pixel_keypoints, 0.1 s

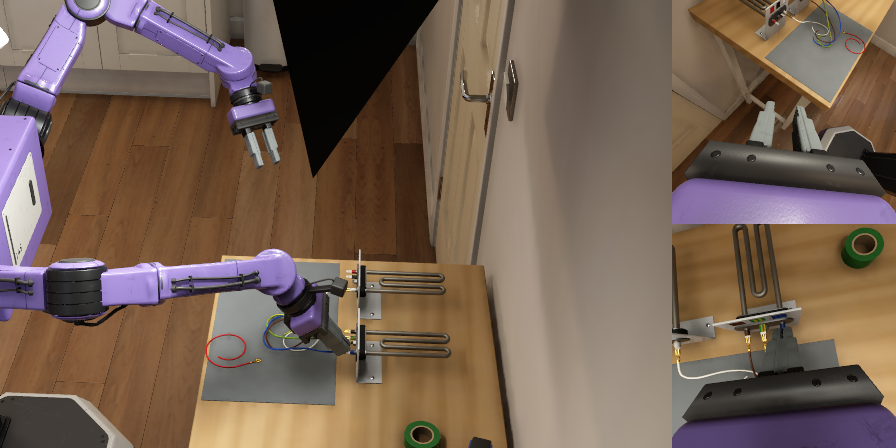R 8 220 1876, 56 66 50, -3 62 -78, 2. L -147 -136 2195, 32 94 -10, -89 26 -37, 28. Camera 2205, 3 -78 -62

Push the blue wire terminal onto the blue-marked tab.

R462624503506676499505686501 L413324500
